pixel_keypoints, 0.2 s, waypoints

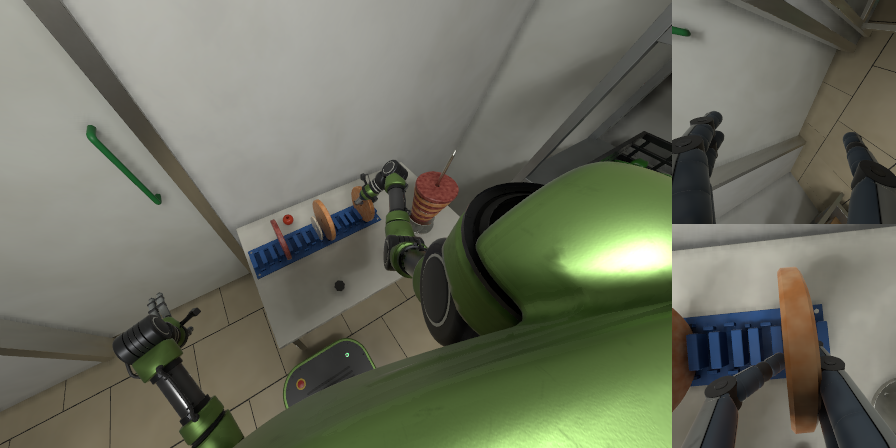R 123 -100 1029, -15 28 95, 88 -40 26, 16, tips 0 -5 141, 12 28 158, -12 29 158. L -508 285 700, -55 -9 83, 45 81 38, 126, tips 0 75 145, 12 -74 147, -12 -74 147. Base. Head -29 56. Camera 922, 0 -56 -83

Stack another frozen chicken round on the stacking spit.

R533450500524467502528465498t500523484i500498500m500498500 L334663499354656499320611501 B500500500 E503502
